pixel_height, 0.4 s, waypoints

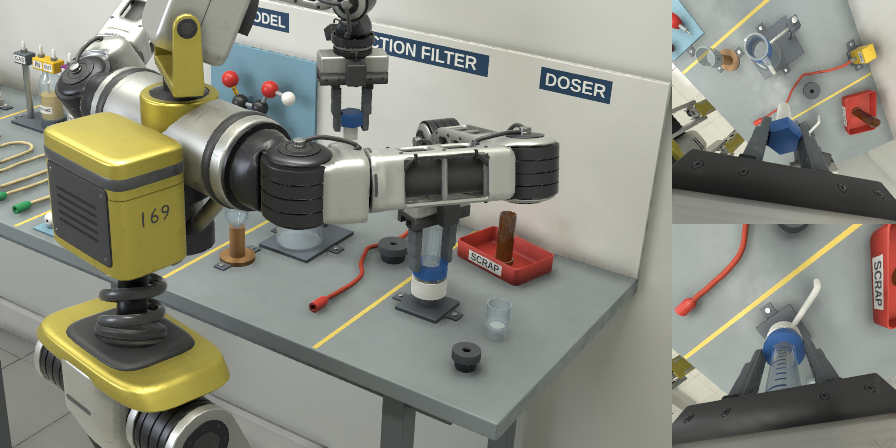R 174 793 1530, 0 100 0, 84 0 55, 54. L 40 611 1664, 1 100 0, 99 -1 15, 36. Base. Camera 884, 1 43 90, 100 -3 0

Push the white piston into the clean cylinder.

R430258091500498500513 L350122273500500500464
